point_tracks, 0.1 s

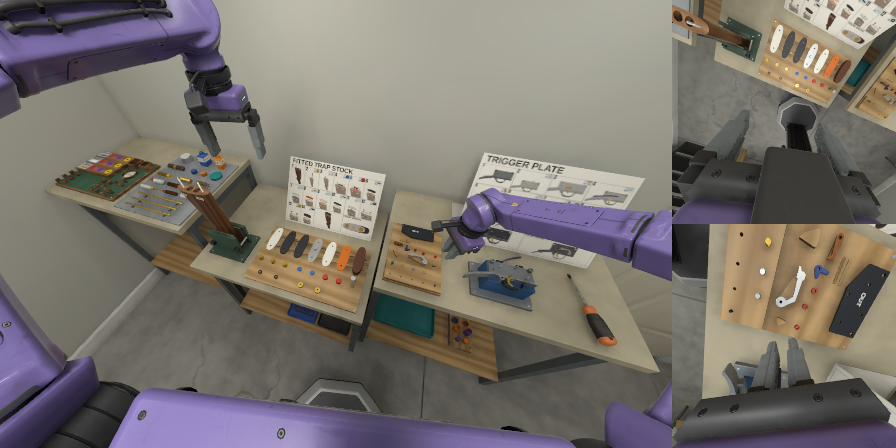R 347 87 690, -2 60 80, -16 -79 59, 15. L -215 -162 492, 0 64 77, 100 7 -6, 94. Base. Camera 1529, 0 -64 -77
0: (467.3, 228.9, 0.594)
1: (450.7, 256.5, 0.680)
2: (445.5, 246.6, 0.700)
10: (213.9, 88.6, 0.400)
11: (262.0, 150.4, 0.488)
12: (211.5, 147.7, 0.495)
base: (0.000, 0.000, 0.000)

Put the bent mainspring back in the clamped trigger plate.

0: (494.5, 227.8, 0.594)
1: (473.4, 254.4, 0.683)
2: (468.0, 244.4, 0.703)
10: (213.8, 88.6, 0.400)
11: (261.9, 150.4, 0.489)
12: (211.3, 147.7, 0.495)
